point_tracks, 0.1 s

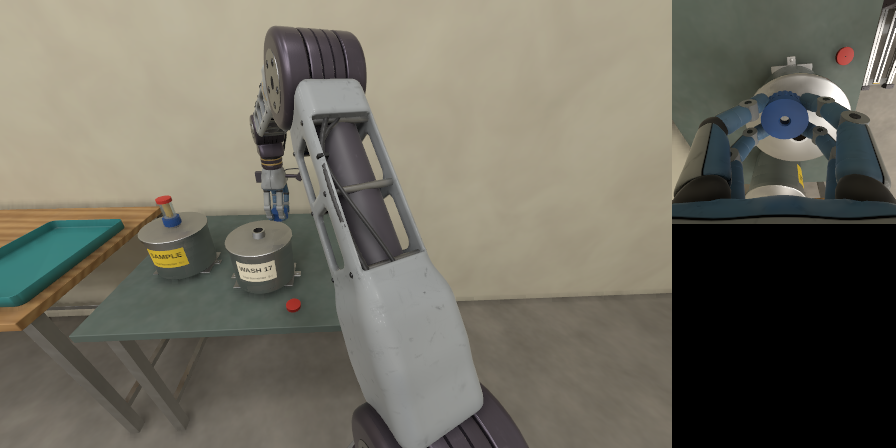R -181 -37 777, 0 85 53, -1 53 -85, 32, tips 19 -23 146, 18 25 146, -18 24 146, -18 -22 146. Base. Head -42 31. Camera 613, 0 -86 -52
0: (273.0, 175.4, 0.714)
1: (279.8, 207.5, 0.800)
2: (276.4, 215.5, 0.755)
3: (0.019, -0.023, 0.146)
4: (0.018, 0.025, 0.146)
5: (-0.018, 0.024, 0.146)
6: (-0.018, -0.022, 0.146)
base: (0.000, 0.000, 0.000)
head: (-0.729, 0.542)

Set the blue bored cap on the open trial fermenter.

0: (253.6, 171.3, 0.688)
1: (260.7, 206.3, 0.766)
2: (260.2, 211.9, 0.735)
3: (0.018, 0.003, 0.135)
4: (0.018, -0.010, 0.130)
5: (-0.018, -0.012, 0.129)
6: (-0.018, 0.011, 0.130)
head: (-0.727, 0.543)
